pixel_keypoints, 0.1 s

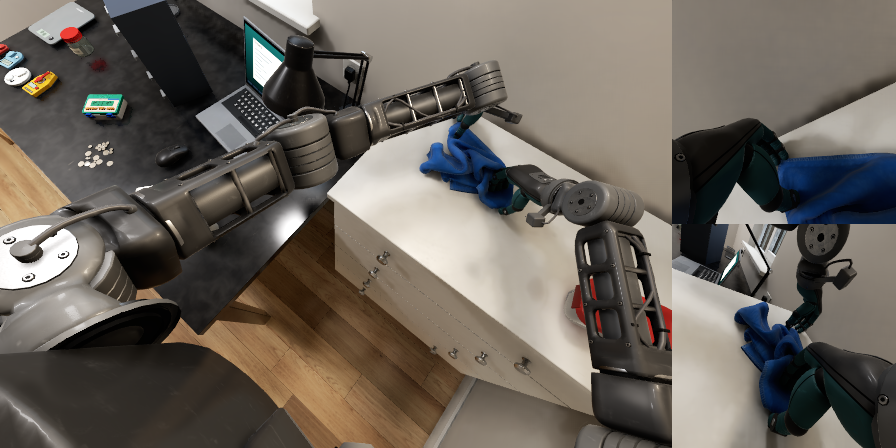R 382 -60 655, -1 32 95, -15 -94 31, 42, tips 15 17 124, 21 75 125, 4 74 124, -12 76 122. L 326 -252 729, -1 39 92, -45 82 -35, 45, tips 15 -17 124, 21 -77 125, 4 -77 125, -12 -77 122. Base. Head 47 69. Camera 807, 0 -36 -93

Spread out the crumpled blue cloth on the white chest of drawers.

R693426513664484507655445512t500500500i500502500m499504501r499502499 L646298501620366503626343499t501500500m500501499r500500500 B500500500 E500500
